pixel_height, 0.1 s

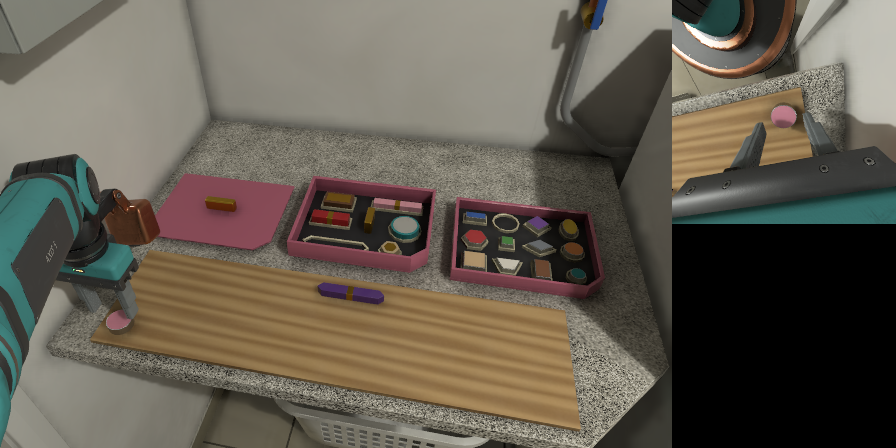R -356 623 503, 0 100 0, -98 0 21, 53. Camera 678, -2 68 74, 100 2 0

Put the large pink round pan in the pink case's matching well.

R114310043
